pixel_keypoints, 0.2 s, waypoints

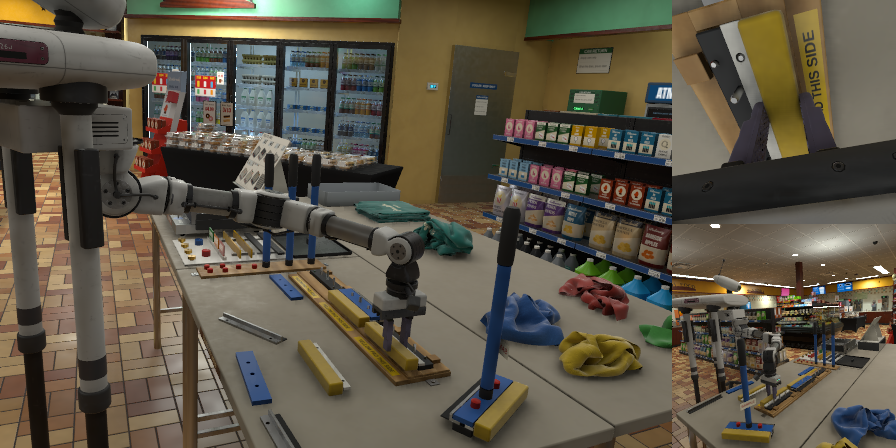R 133 268 1201, -7 97 24, -91 3 -41, 31. Base. Camera 583, 6 -97 -24

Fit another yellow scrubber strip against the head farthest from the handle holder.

R563602501570674502546679499 B500500500
